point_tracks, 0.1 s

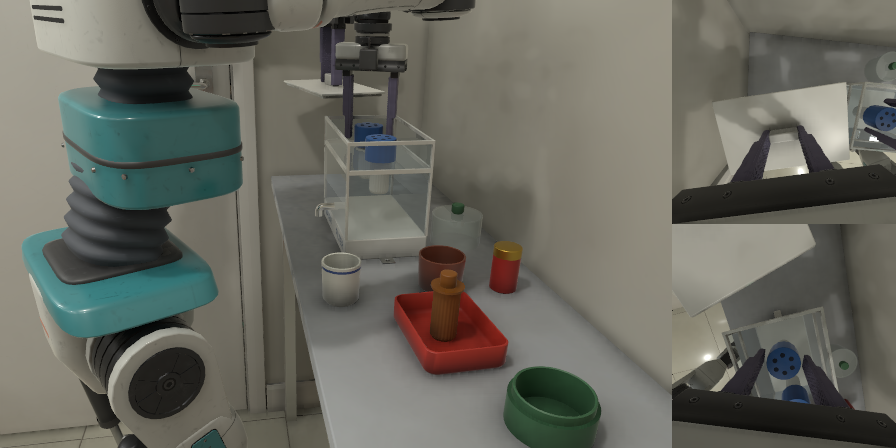R 64 -179 1076, -2 93 37, 98 9 -20, 69. L -11 -332 1252, -2 93 36, 41 34 -85, 49. Base. Camera 420, 2 -93 -37
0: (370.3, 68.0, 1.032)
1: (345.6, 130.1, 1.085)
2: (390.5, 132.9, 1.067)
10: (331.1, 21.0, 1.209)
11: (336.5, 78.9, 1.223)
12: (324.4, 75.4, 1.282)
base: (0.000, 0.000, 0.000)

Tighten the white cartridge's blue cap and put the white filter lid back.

0: (370.3, 68.0, 1.032)
1: (355.6, 130.7, 1.081)
2: (380.3, 132.2, 1.071)
10: (331.1, 20.7, 1.208)
11: (335.6, 78.4, 1.227)
12: (325.2, 75.4, 1.277)
